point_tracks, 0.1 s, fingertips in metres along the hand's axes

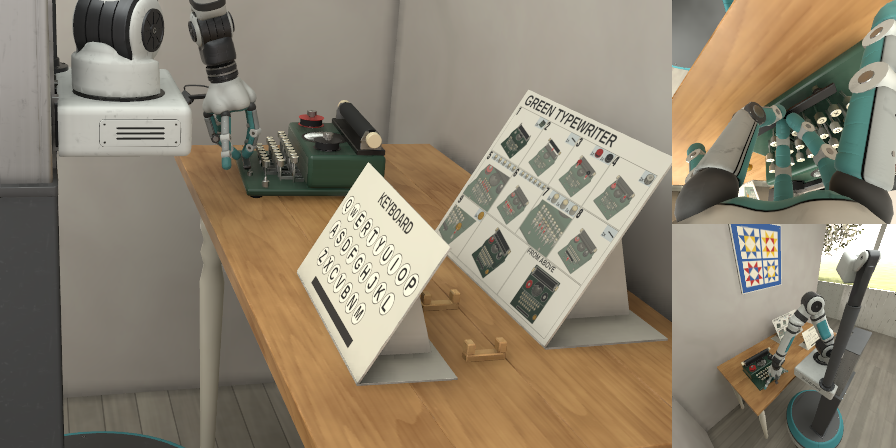R -187 -144 1980, 19 91 37, 96 -24 10, 5, tips 0 -10 147, 112 -36 131, 7 8 147, -7 7 146, -113 -37 129. Base. Camera 580, 7 -94 -33
0: (226.5, 92.2, 1.936)
1: (234.3, 151.7, 1.979)
2: (246.6, 148.8, 1.982)
3 thumb: (0.000, -0.010, 0.147)
4 index: (0.112, -0.036, 0.131)
5 middle: (0.007, 0.008, 0.147)
6 ring: (-0.007, 0.007, 0.146)
7 little: (-0.113, -0.037, 0.129)
base: (0.000, 0.000, 0.000)

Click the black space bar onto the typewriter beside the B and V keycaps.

0: (227.4, 93.6, 1.937)
1: (235.5, 153.0, 1.980)
2: (247.2, 150.2, 1.983)
4 index: (0.113, -0.036, 0.129)
5 middle: (0.006, 0.008, 0.147)
6 ring: (-0.006, 0.008, 0.146)
7 little: (-0.114, -0.037, 0.129)
